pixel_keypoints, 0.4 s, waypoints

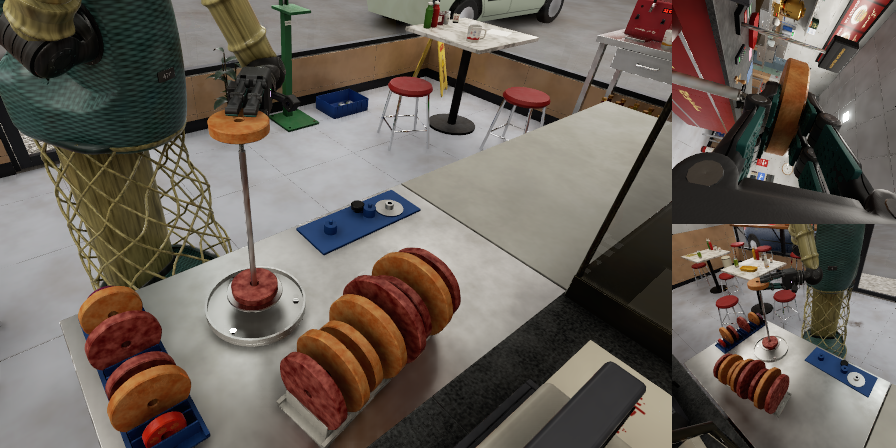R -156 -179 732, -3 61 -79, 5 -79 -61, 20. Camera 744, 5 -79 -60

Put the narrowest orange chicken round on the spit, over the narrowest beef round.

R424406606414463615413441623
